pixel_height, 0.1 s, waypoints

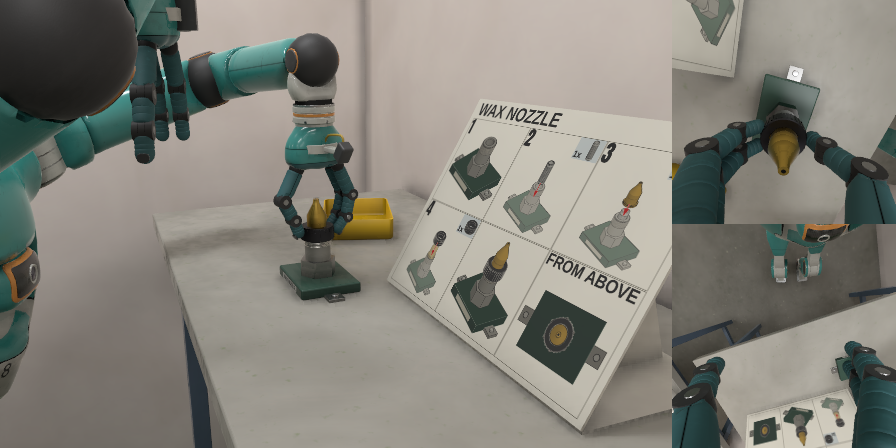R -180 83 649, 0 100 0, -8 0 100, 126, tips 0 -75 146, 12 74 147, -12 74 147. L -33 251 905, 0 100 1, -85 0 -53, 42, tips 0 31 145, 12 -29 147, -12 -29 147. Base. Camera 342, -1 27 96, 100 2 0

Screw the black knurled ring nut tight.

R159135259 L316223092500604501483t500473491i500520494m500520494 B501500500
